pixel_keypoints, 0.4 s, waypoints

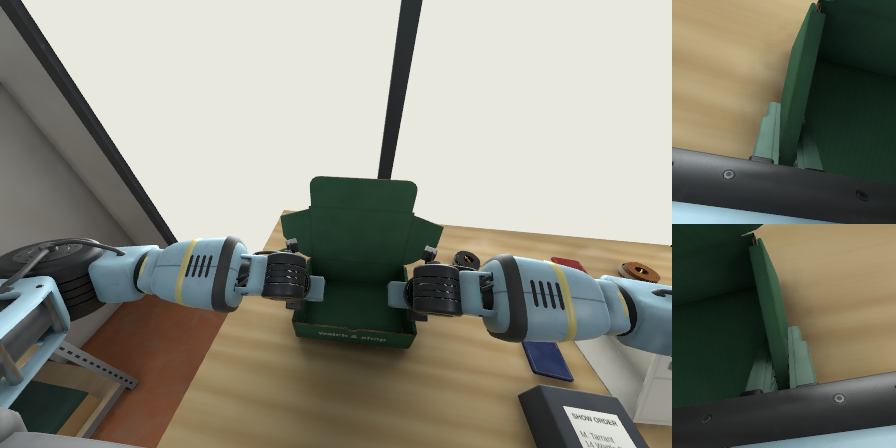R 167 185 542, 5 39 92, 99 7 -8, 9. L -77 177 569, 4 41 91, 99 7 -8, 9. Base. Head 6 41. Camera 535, 0 -76 -65

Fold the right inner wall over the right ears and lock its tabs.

R580613532562618525570619526 L459592502472602504464601502 B500500500
